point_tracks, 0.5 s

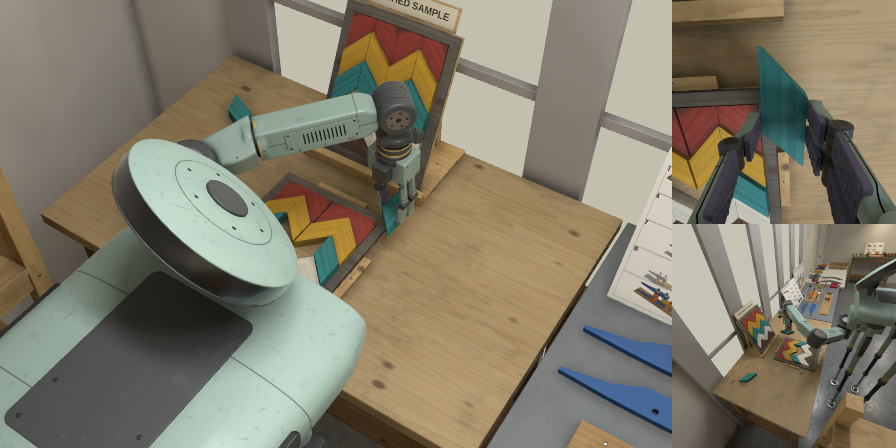R 111 -38 1690, 5 66 75, 79 43 -43, 41. Base. Camera 2177, -3 -67 -74
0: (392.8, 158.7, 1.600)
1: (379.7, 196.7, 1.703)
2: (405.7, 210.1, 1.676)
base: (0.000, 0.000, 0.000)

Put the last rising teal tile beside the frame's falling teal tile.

0: (314.4, 178.2, 1.580)
1: (313.1, 212.9, 1.687)
2: (322.7, 233.3, 1.650)
